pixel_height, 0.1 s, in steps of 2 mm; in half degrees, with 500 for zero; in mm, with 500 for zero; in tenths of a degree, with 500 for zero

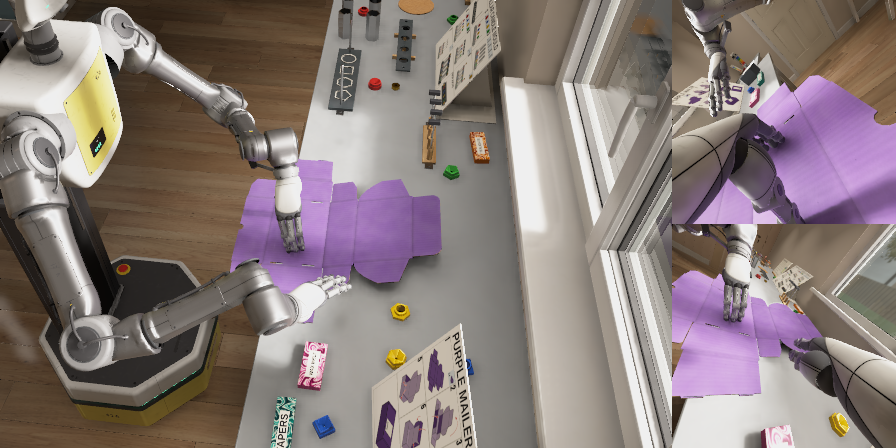R -40 1199 802, 7 99 11, 62 -13 78, 38, tips 30 105 101, 28 152 109, 4 166 110, -19 157 105. L -91 1261 1112, 18 98 -3, -3 3 100, 104, tips 9 10 133, 25 -112 135, 6 -113 135, -11 -113 131. Base. Camera 2056, 1 74 67, 100 -2 0

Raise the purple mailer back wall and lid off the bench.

R326318412493501504500t500500500i501503496m500500500r500500500 L291231395502500501500t500499501i499500500m502498501
